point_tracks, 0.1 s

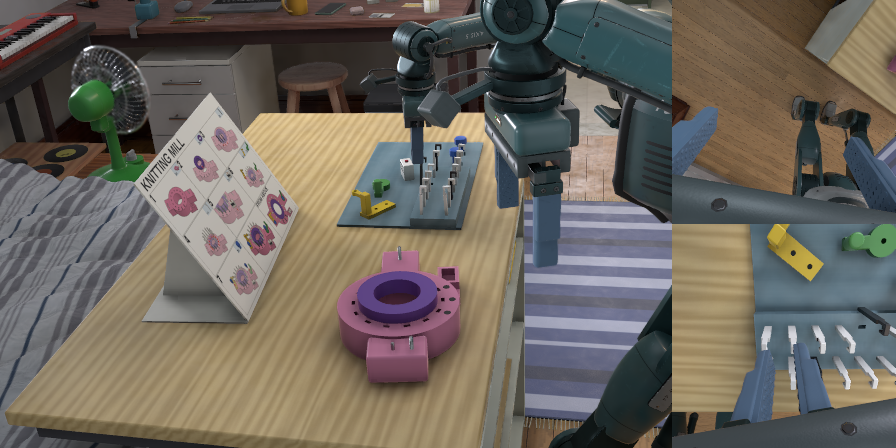R 148 -127 1663, 6 88 47, 2 -47 88, 18. L 178 -2 862, 10 88 46, -11 -45 89, 110. Base. Camera 800, -10 -88 -46
0: (415.1, 90.2, 1.607)
1: (416.8, 157.2, 1.646)
2: (415.7, 148.8, 1.680)
10: (524.0, 101.1, 0.807)
11: (505.5, 192.2, 0.920)
12: (545.9, 254.4, 0.805)
base: (0.000, 0.000, 0.000)

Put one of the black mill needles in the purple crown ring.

0: (418.0, 79.7, 1.653)
1: (418.4, 145.1, 1.693)
2: (419.5, 137.1, 1.726)
10: (523.8, 101.2, 0.807)
11: (505.3, 192.4, 0.920)
12: (545.7, 254.5, 0.805)
